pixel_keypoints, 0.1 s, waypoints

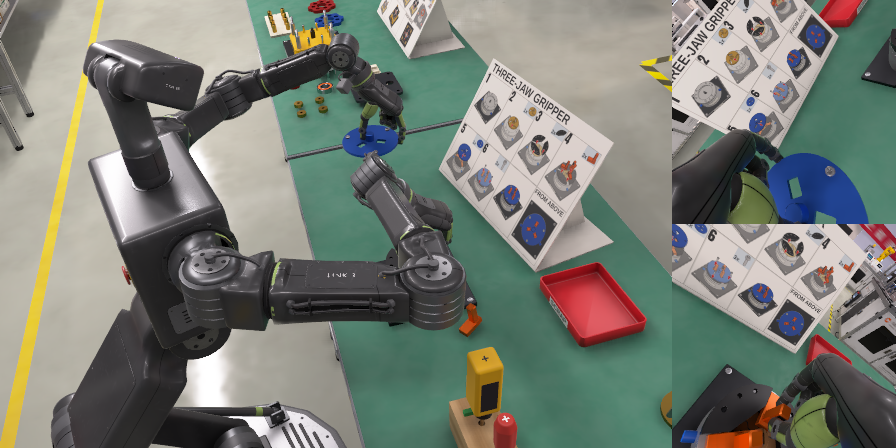R 187 40 1339, 11 77 63, 97 -21 8, 3, tips 15 33 124, 16 58 125, 7 43 73, -10 40 65, -22 39 59. L 108 -203 1582, -4 76 65, -99 -13 9, 48, tips 15 -4 125, 15 -90 126, 6 -45 63, -10 -43 56, -22 -42 51. Base. Camera 1003, -12 -77 -63

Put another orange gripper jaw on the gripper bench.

R591453497589527497597524497t501513497i502491496m500500496r500500496l501501496 L550301500533366499556371500t501481500i501521499m500500500r500500500l501501500 B500501500
